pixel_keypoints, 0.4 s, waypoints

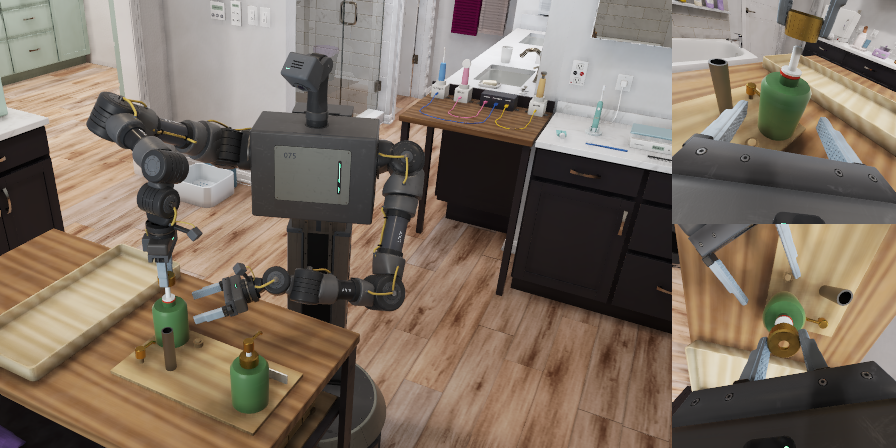R -414 128 1579, -4 88 48, 2 48 -88, 41. L -349 209 1641, -95 30 -8, -22 -47 85, 97. Base. Camera 1078, 4 -88 -48

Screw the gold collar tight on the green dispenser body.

R326516502332570500330589504 L400604500353607500355648500 B500500500
